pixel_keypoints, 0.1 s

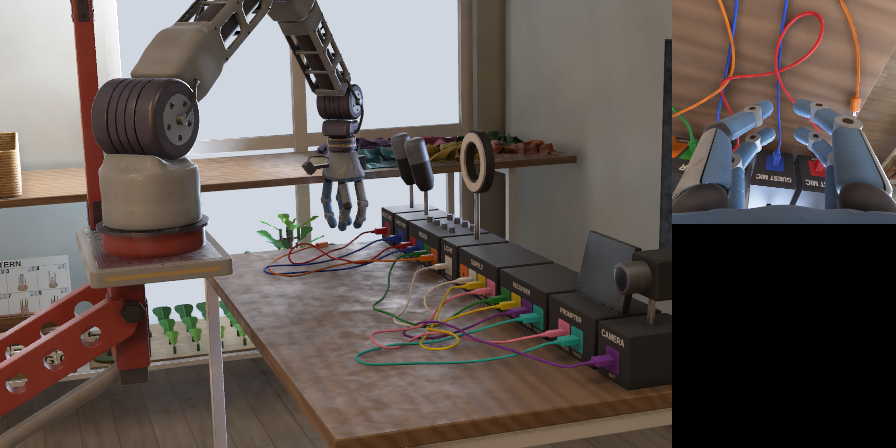R 19 -6 2265, 4 98 21, -48 -16 86, 22, tips 18 -19 147, 18 19 147, -18 19 147, -18 -19 147. Base. Camera 527, -3 -98 -20

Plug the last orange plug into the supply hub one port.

R490406520496491522487487519t500500500i500500500m500500500r500500500 B500500500
